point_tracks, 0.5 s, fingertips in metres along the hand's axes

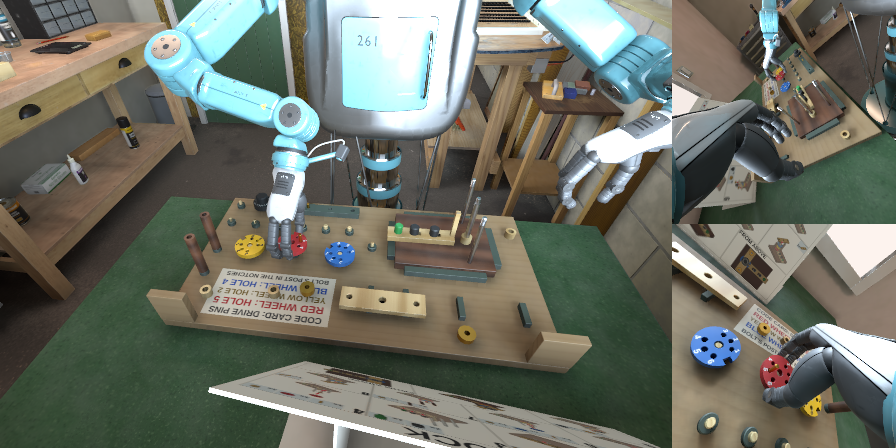R -84 33 642, 2 76 65, -31 62 -72, 51, tips 15 14 124, 24 80 125, 6 80 125. L 388 -44 520, 3 75 67, 100 -6 3, 42, tips 15 -18 125, 24 -75 126, 6 -75 125. Base. Camera 1306, -3 -75 -66
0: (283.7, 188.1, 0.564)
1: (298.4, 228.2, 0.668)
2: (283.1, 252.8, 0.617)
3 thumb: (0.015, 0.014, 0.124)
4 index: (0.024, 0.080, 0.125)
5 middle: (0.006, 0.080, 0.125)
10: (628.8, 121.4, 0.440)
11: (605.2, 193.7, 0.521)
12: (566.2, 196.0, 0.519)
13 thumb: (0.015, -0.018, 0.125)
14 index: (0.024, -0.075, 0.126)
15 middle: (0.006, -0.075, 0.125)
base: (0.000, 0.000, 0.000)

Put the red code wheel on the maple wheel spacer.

0: (312.8, 156.4, 0.525)
1: (319.5, 205.9, 0.625)
2: (314.8, 226.4, 0.581)
3 thumb: (0.016, 0.020, 0.124)
4 index: (0.023, 0.075, 0.125)
5 middle: (0.006, 0.077, 0.125)
10: (628.9, 121.2, 0.440)
11: (605.4, 193.5, 0.521)
12: (566.2, 195.8, 0.519)
15 middle: (0.006, -0.075, 0.126)
